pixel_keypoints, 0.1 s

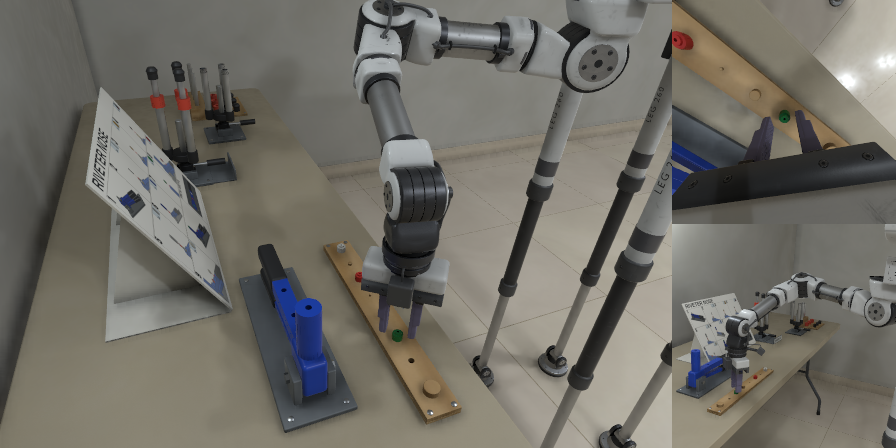R 93 151 673, -2 83 55, 96 17 -23, 32. Base. Camera 1293, 2 -84 -55

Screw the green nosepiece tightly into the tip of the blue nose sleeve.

R569564509
